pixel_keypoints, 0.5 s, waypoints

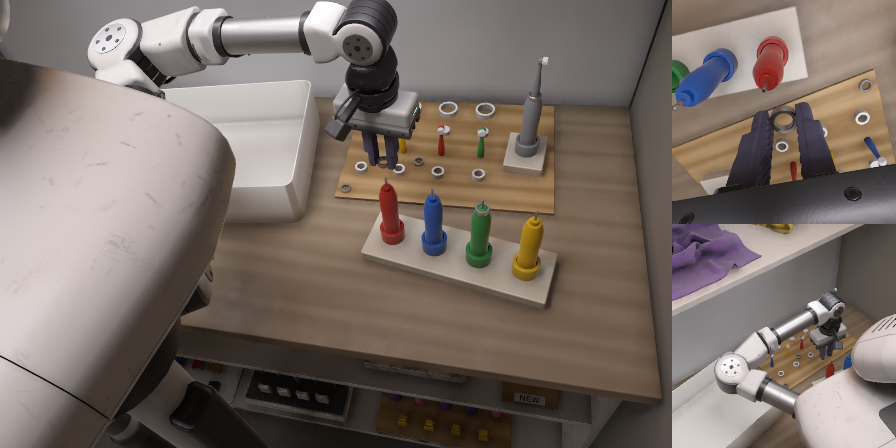R 73 -101 841, 16 60 78, -90 -23 36, 19. Base. Camera 800, -16 -60 -78

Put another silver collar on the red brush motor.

R538322476553415482540412474 B500500500
